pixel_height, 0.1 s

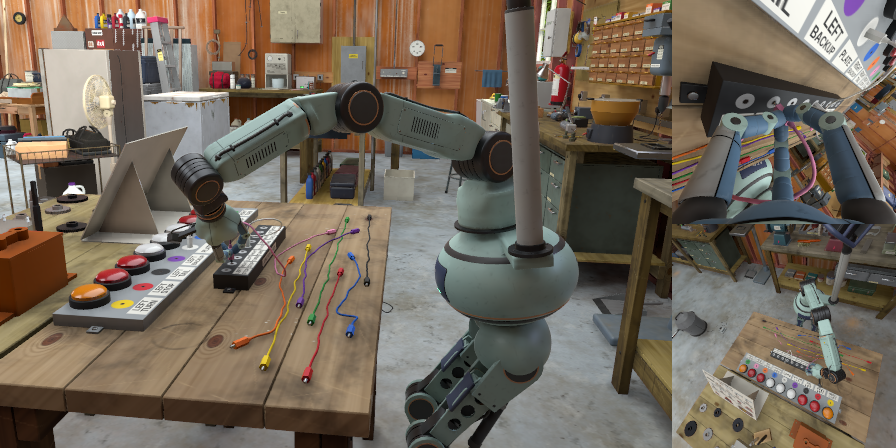R -228 396 1188, 9 76 65, 9 -66 75, 1, tips 0 -6 142, 10 1 144, -10 2 144. Base. Camera 464, 0 27 96, 100 -1 0

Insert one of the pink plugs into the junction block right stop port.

R229251063500500500521t500512492i466489471m534490471
